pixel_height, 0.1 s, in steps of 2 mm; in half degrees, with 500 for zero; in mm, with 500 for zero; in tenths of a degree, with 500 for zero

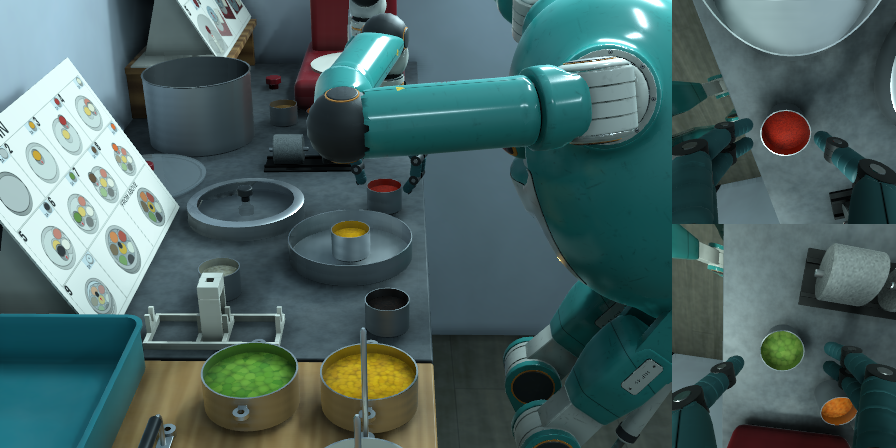R 44 570 1657, 0 100 0, -99 0 -15, 88, tips 0 -53 145, 12 52 147, -12 52 147. L 61 588 1365, 0 100 0, -93 0 36, 67, tips 0 42 146, 12 -42 146, -12 -42 147. Base. Camera 1463, -1 44 90, 100 3 0

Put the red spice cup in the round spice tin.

R368109446500500500501t500500500i500500500m500500500 L384183432500500500487t500498500i500512500m500512500 B500500500
